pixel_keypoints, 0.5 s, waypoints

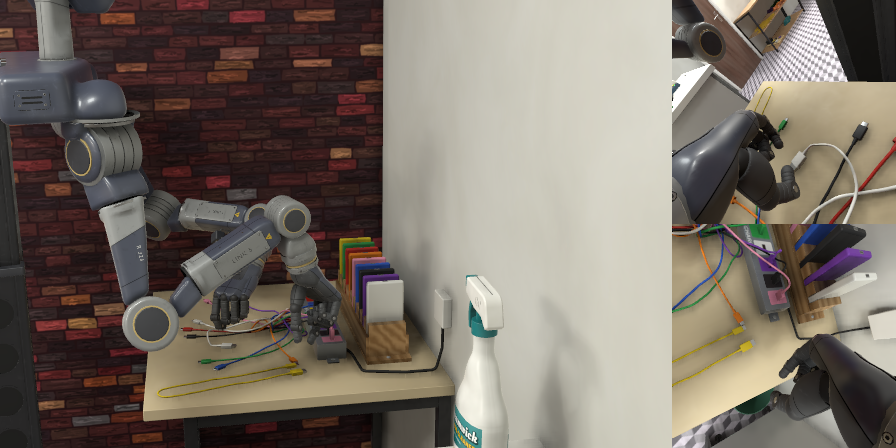R -57 209 1668, -16 98 -9, 65 18 74, 10, tips 15 29 124, 15 64 125, 7 44 74, -10 40 66, -21 39 59. L -222 219 1877, -2 98 20, 45 -17 88, 14, tips 18 -27 107, 17 -67 108, 6 -44 74, -10 -40 66, -21 -39 60. Base. Camera 739, -1 -97 -26

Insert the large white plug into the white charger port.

R479571501462665499476668502t500500500i500501500m500500500r500500500l499500500 L401575497405655498399663493t500500500i500499499m500500500r500500500l501500500 B500500500
